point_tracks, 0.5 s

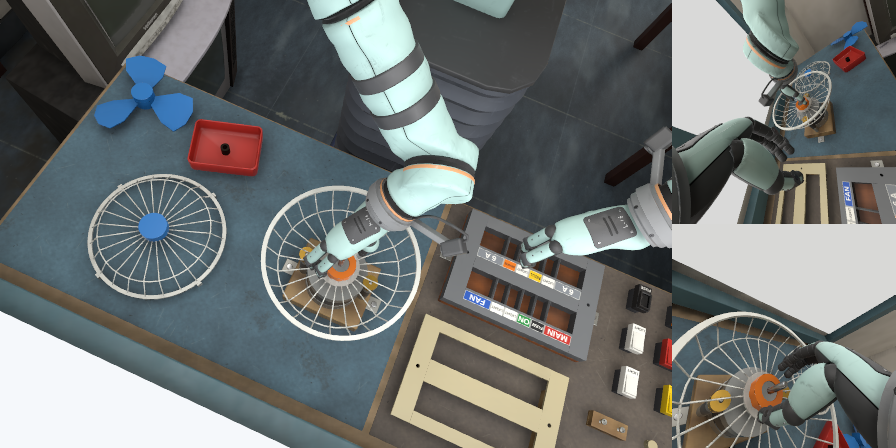R 9 49 636, -11 36 93, -92 33 -23, 51, tips 12 8 105, 20 71 105, 6 71 105. L 252 34 562, -11 36 92, 96 -21 20, 22, tips 12 -22 105, 20 -57 106, 5 -57 105. Base. Camera 756, 11 -36 -93
0: (353.8, 227.5, 0.525)
1: (364.4, 249.7, 0.644)
2: (317.6, 267.4, 0.628)
3: (0.012, 0.008, 0.105)
4: (0.020, 0.071, 0.105)
5: (0.006, 0.071, 0.105)
10: (607.2, 213.5, 0.451)
11: (557.4, 247.6, 0.566)
12: (527.2, 255.1, 0.558)
13: (0.012, -0.022, 0.105)
14: (0.020, -0.057, 0.106)
15: (0.005, -0.057, 0.105)
base: (0.000, 0.000, 0.000)

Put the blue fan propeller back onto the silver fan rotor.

0: (317.8, 169.5, 0.490)
1: (330.4, 204.7, 0.608)
2: (291.3, 221.5, 0.594)
3: (0.013, 0.012, 0.105)
4: (0.020, 0.068, 0.105)
5: (0.006, 0.067, 0.105)
10: (607.3, 213.1, 0.451)
11: (557.5, 247.3, 0.566)
12: (527.3, 254.8, 0.558)
